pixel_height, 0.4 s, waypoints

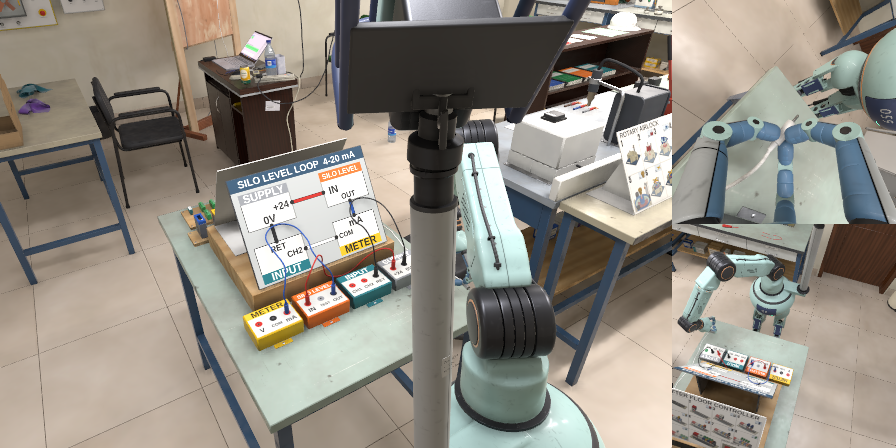R 337 853 1007, 21 80 -56, -67 -30 -68, 8, tips 0 -13 133, 8 5 131, -10 8 133. Base. Camera 907, -1 54 84, 100 2 0

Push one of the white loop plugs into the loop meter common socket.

R470279082500501501492t500504498i499499500m505495496 B500500500
